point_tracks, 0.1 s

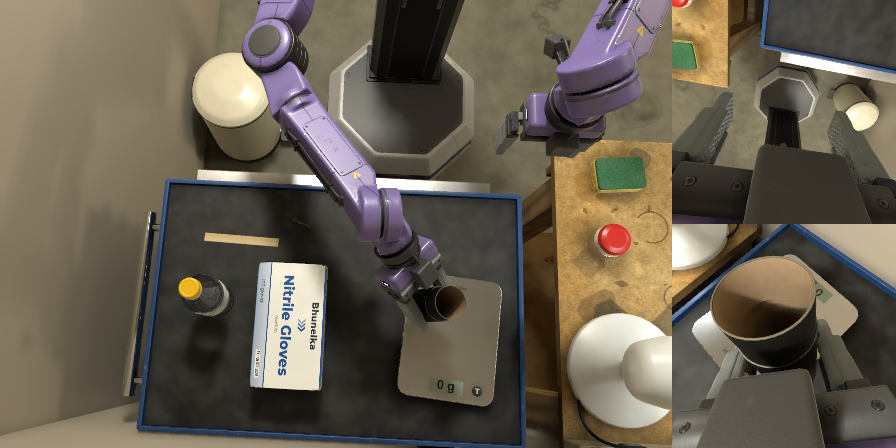R 159 138 960, 47 73 50, -69 65 -31, 58. L 295 -116 856, 0 22 98, -100 -5 2, 94. Camera 1080, 0 -22 -98
0: (402.0, 255.8, 0.900)
1: (446.8, 290.5, 0.972)
2: (416.5, 323.7, 0.948)
10: (567.4, 110.9, 0.739)
11: (497.1, 142.2, 0.857)
12: (574.9, 145.8, 0.856)

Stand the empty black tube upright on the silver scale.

0: (413.0, 267.9, 0.925)
1: (465.5, 302.0, 0.979)
2: (436.3, 333.5, 0.963)
10: (567.6, 110.6, 0.739)
11: (497.2, 141.9, 0.857)
12: (575.0, 145.5, 0.856)
